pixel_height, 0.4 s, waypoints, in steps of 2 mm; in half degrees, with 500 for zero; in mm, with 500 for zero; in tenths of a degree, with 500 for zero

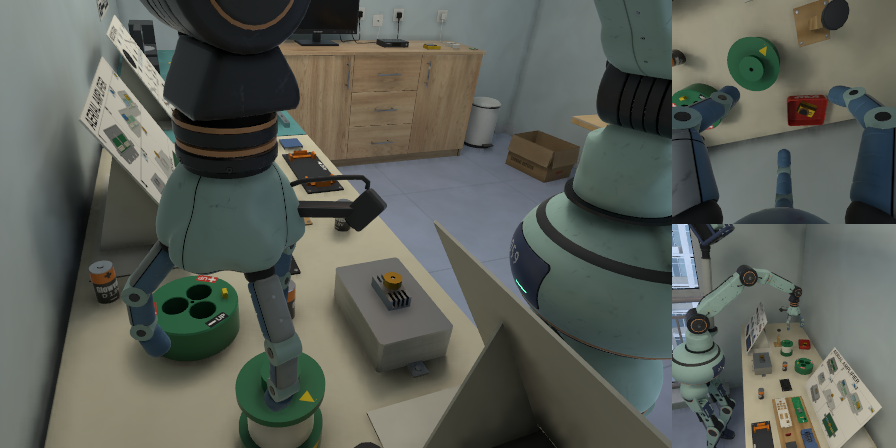R -61 257 251, -1 100 -1, -40 -1 -91, 103, tips 0 -60 147, 52 30 146, -51 30 147. Base. Camera 1287, 3 51 86, 100 -6 0

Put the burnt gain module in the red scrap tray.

done
